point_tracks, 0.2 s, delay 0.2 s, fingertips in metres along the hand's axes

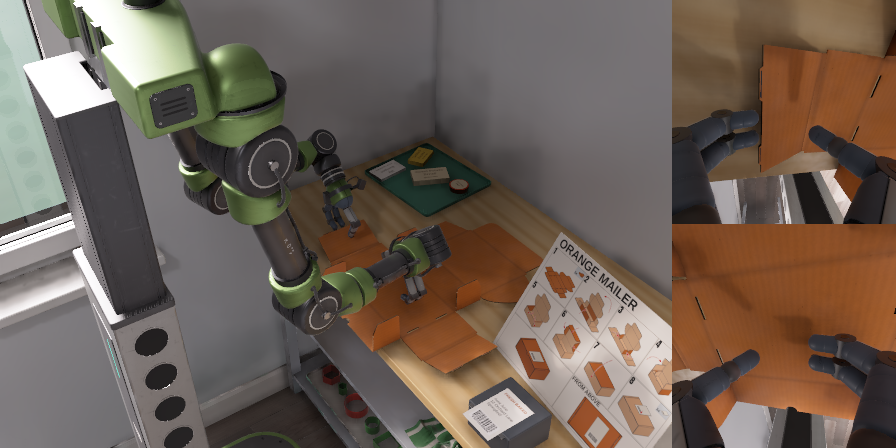R 153 153 1872, -5 68 73, 51 65 -56, 47, tips 0 -33 129, 12 32 130, -12 32 130. L 24 23 2049, 15 87 47, 50 35 -79, 49, tips 0 33 130, 12 -33 131, -12 -32 131. Base. Camera 1296, -6 -80 -60
0: (404.9, 254.5, 1.784)
1: (391.3, 277.4, 1.891)
2: (407.0, 296.9, 1.853)
3 thumb: (0.000, -0.033, 0.129)
4 index: (0.012, 0.032, 0.130)
5 middle: (-0.012, 0.032, 0.130)
10: (337.4, 191.1, 1.992)
11: (350.9, 236.4, 2.022)
12: (337.6, 227.1, 2.077)
13 thumb: (0.000, 0.033, 0.130)
14 index: (0.012, -0.033, 0.131)
15 middle: (-0.012, -0.032, 0.131)
base: (0.000, 0.000, 0.000)

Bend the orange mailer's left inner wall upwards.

0: (401.5, 261.7, 1.811)
1: (388.3, 283.6, 1.919)
2: (403.7, 303.0, 1.881)
10: (340.1, 199.3, 1.995)
11: (354.8, 244.7, 2.018)
12: (341.8, 236.6, 2.074)
13 thumb: (0.000, 0.033, 0.129)
14 index: (0.012, -0.031, 0.131)
